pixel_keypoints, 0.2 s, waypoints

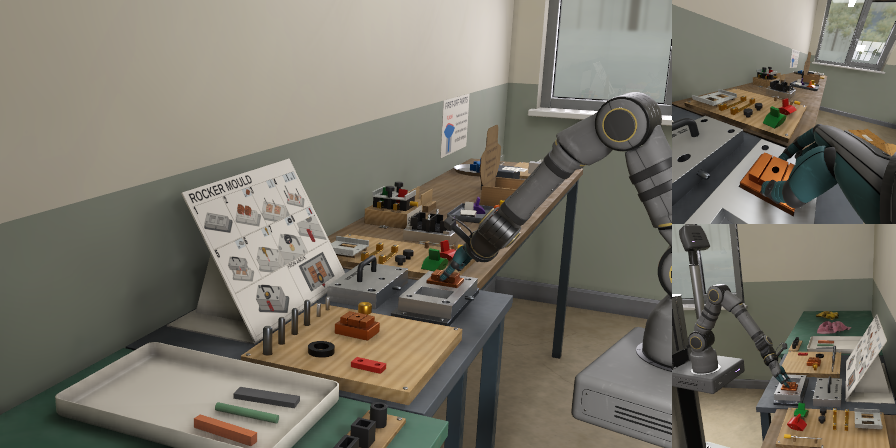R 235 104 1710, -57 69 44, 40 -24 88, 15, tips 15 18 104, 14 60 105, 5 31 57. Base. Camera 557, 2 -97 -25

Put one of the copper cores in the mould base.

R647518501609578505611574497t505532488i504469487m500501500 B500500500
